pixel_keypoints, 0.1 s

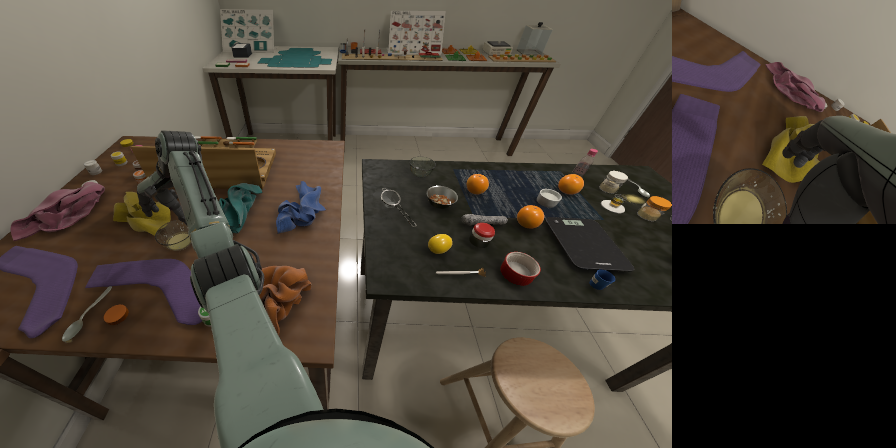R -470 -23 832, 0 72 70, -93 -26 27, 115, tips 19 -13 147, 31 125 149, 8 125 150, -13 49 80. Base. Head 0 44. Camera 666, 0 -72 -70

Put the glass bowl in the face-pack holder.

R315436502353496502316479502t500500500i500500501m500500500r500499500
